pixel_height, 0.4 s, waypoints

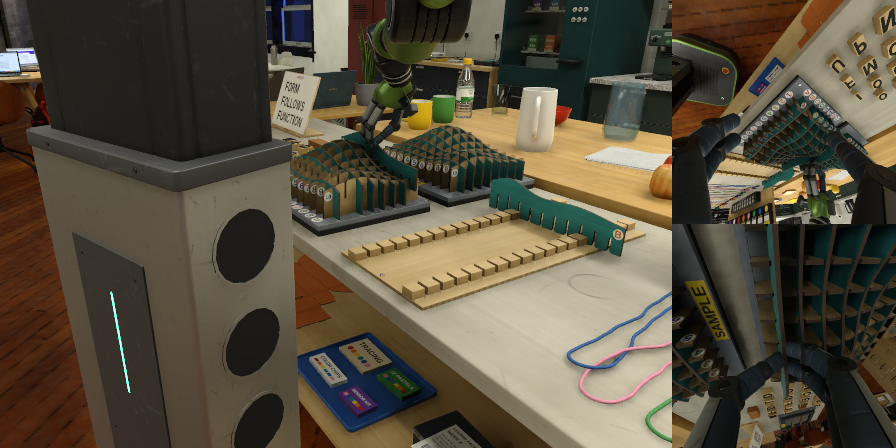R 84 254 1170, -34 92 22, -81 -17 -55, 0, tips 0 -7 145, 12 8 146, -12 8 147. L -250 171 1136, 43 90 3, 35 -20 91, 94, tips 0 56 146, 12 -55 147, -12 -55 146. Base. Camera 381, 0 36 93, 100 1 0

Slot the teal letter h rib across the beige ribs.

R373145111t500498500i500502500m500502500 L218104209500500500501t500500500i500500500m500500500 B500500500
